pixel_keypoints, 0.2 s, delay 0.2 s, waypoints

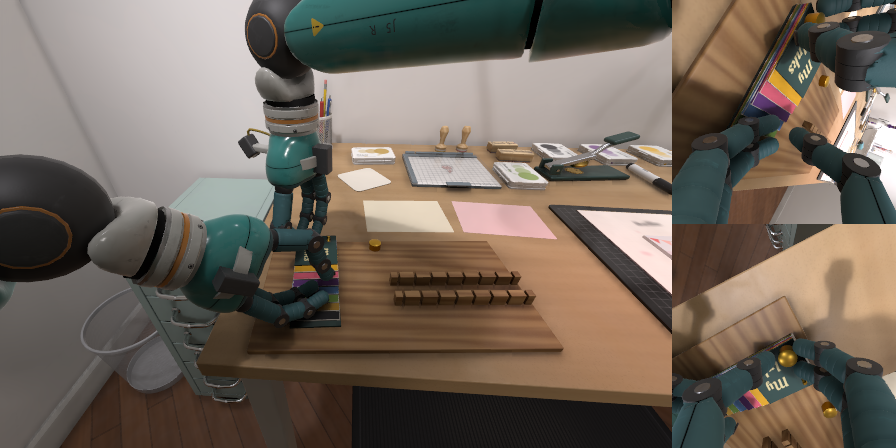R -48 13 402, 1 82 57, 42 -52 74, 16, tips 0 -17 145, 12 16 147, -12 16 147. L -22 67 327, 65 30 69, 49 -87 -8, 8, tips 0 13 145, 12 -12 147, -12 -12 147. Base. Head -1 35. Camera 285, 0 -82 -57

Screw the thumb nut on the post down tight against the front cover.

R460391501466518513467506488t500506500i500497500m500498500 L384555508486570505474605506t500500500i500494501m500499500 B499500500 E497497
